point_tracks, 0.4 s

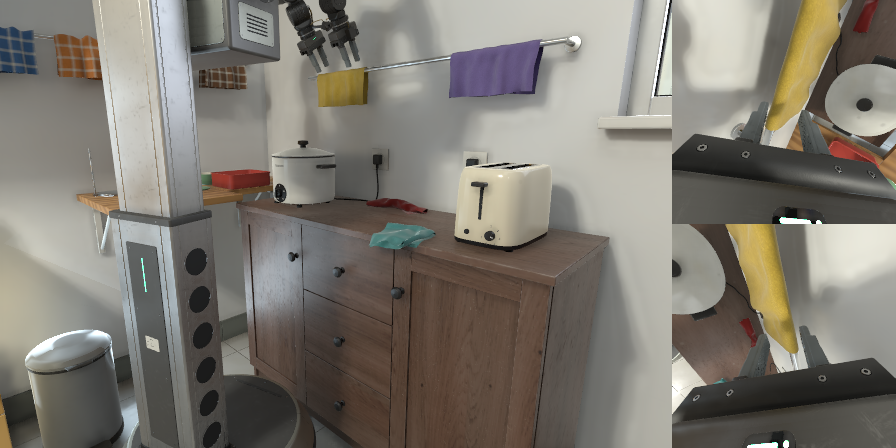R 61 -607 1485, 35 78 53, 62 -61 49, 43. L -56 -630 1596, 41 75 51, -55 65 -52, 43. Base. Camera 1080, -1 -97 -23
0: (340.4, 26.5, 1.422)
1: (346.3, 63.4, 1.470)
2: (356.5, 56.4, 1.500)
10: (307.7, 35.6, 1.535)
11: (316.6, 69.0, 1.580)
12: (325.6, 61.9, 1.613)
base: (0.000, 0.000, 0.000)

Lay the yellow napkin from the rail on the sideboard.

0: (340.6, 26.6, 1.433)
1: (346.2, 63.3, 1.479)
2: (356.5, 56.5, 1.510)
10: (312.2, 34.4, 1.543)
11: (318.3, 68.3, 1.589)
12: (328.4, 62.0, 1.620)
